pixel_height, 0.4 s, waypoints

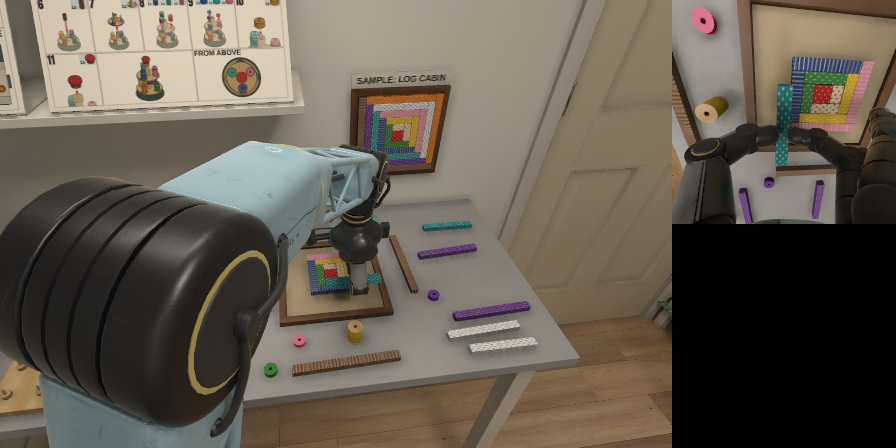R 40 614 574, 0 100 7, -14 -7 99, 10, tips 0 -19 158, 30 113 166, 0 14 161, -30 113 165. Camera 679, 0 63 78, 100 -1 0

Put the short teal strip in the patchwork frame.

R337286043500500501490t500502499i500501499m500496498r500501499
